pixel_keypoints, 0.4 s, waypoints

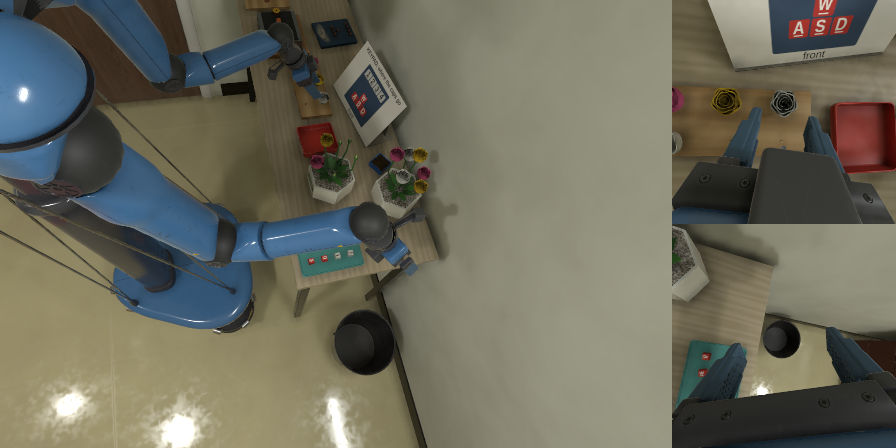R 147 73 890, 38 34 86, 57 64 -51, 94. L -68 -450 1225, 39 30 87, 10 92 -37, 52. Base. Camera 1856, 14 -37 -92

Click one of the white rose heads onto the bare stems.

R546521500 L470276541487322538485297537 B500500500
